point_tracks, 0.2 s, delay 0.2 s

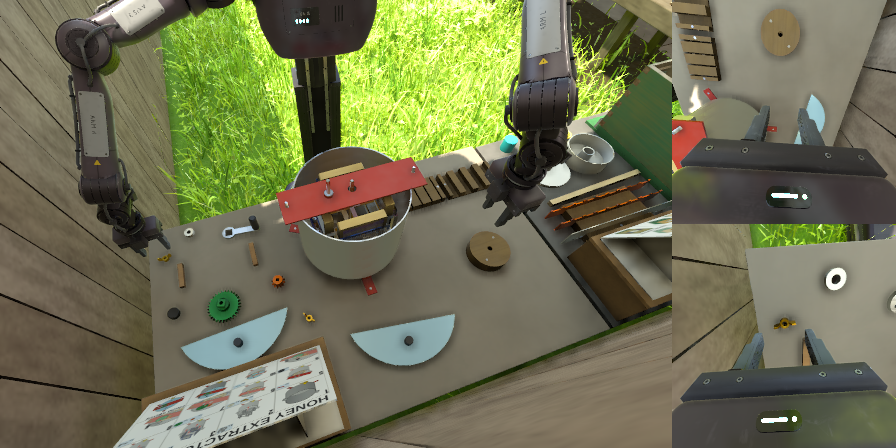R -532 72 991, 2 53 85, 94 -30 17, 58. L 349 -25 740, 2 52 85, 32 81 -50, 39. Base. Camera 945, -1 -53 -85
0: (132.6, 226.4, 0.889)
1: (140.5, 251.8, 0.984)
2: (167.6, 243.4, 0.997)
10: (518.2, 176.6, 0.638)
11: (501.5, 222.4, 0.725)
12: (486.6, 201.1, 0.755)
base: (0.000, 0.000, 0.000)

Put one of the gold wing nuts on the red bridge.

0: (134.4, 228.6, 0.898)
1: (142.1, 253.8, 0.993)
2: (168.9, 244.9, 1.007)
10: (518.5, 176.4, 0.638)
11: (501.7, 222.2, 0.725)
12: (486.7, 200.9, 0.755)
